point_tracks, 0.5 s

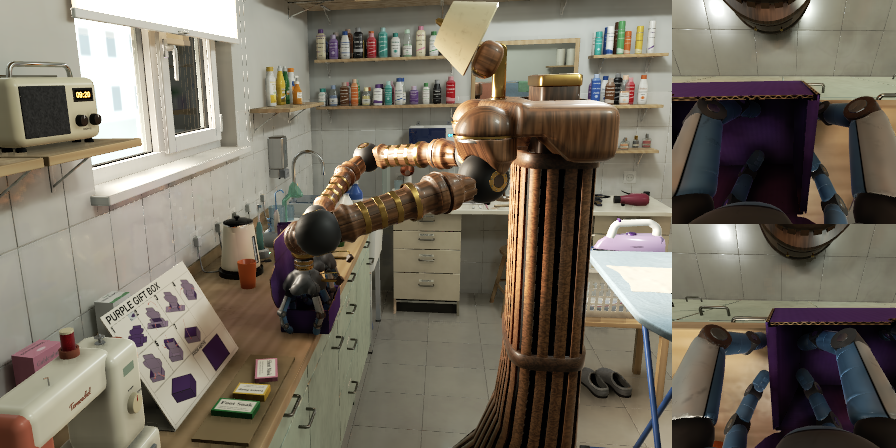R -58 252 2025, 3 97 23, -81 16 -57, 63, tips 0 -44 177, 39 0 177, 1 39 177, -43 0 177. L -93 309 1844, 2 98 22, 58 17 -80, 96, tips 0 57 179, 57 0 179, 1 -58 179, -57 0 179. Base. Camera 1631, -3 -97 -23
0: (316.8, 263.2, 1.997)
1: (328.0, 294.2, 2.049)
2: (307.7, 299.8, 2.001)
3: (0.000, -0.044, 0.177)
4: (0.039, 0.000, 0.177)
5: (0.001, 0.039, 0.177)
6: (-0.043, 0.000, 0.177)
10: (303.7, 285.7, 1.818)
11: (315.2, 328.4, 1.798)
12: (295.2, 317.2, 1.890)
13: (0.000, 0.057, 0.179)
14: (0.057, 0.000, 0.179)
15: (0.001, -0.058, 0.179)
16: (-0.057, 0.000, 0.179)
base: (0.000, 0.000, 0.000)

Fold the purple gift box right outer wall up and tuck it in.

0: (317.1, 265.4, 2.006)
1: (327.6, 296.3, 2.056)
2: (308.8, 301.6, 2.012)
3: (0.000, -0.042, 0.177)
4: (0.035, 0.000, 0.176)
5: (0.000, 0.035, 0.176)
6: (-0.040, 0.000, 0.176)
10: (304.7, 290.3, 1.826)
11: (316.9, 333.5, 1.794)
12: (294.8, 322.2, 1.898)
14: (0.062, 0.001, 0.181)
15: (0.003, -0.071, 0.182)
